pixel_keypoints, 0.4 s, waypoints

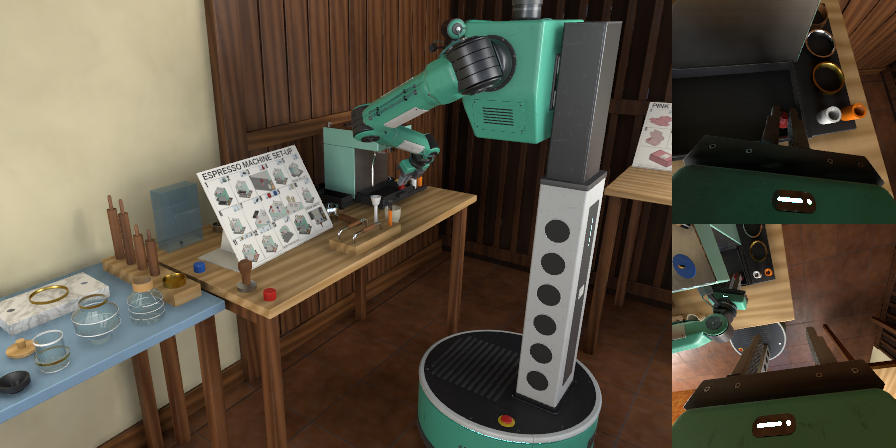R 427 -511 1963, 1 94 35, 64 -28 72, 61. L 257 -164 2023, -33 53 78, 83 -22 51, 12. Base. Camera 628, -2 -94 -35

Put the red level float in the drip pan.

R614246500606298500617295500 L580408499567436498564437501 B500500500
